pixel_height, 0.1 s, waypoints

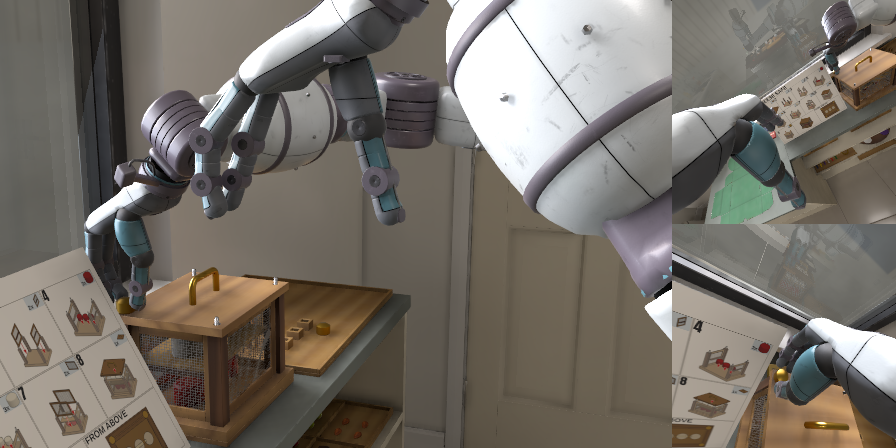R -287 351 1087, 3 100 -1, -81 3 59, 25, tips 20 36 153, 34 81 155, 9 81 154. L -26 133 665, 0 100 -1, 94 0 -33, 119, tips 21 14 152, 30 -130 154, 6 -130 154. Base. Camera 543, 0 23 97, 100 0 0

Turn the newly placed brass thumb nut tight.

R124293193498478500501t500500500i500500500m500500500 L303197410500500500500 B500500500
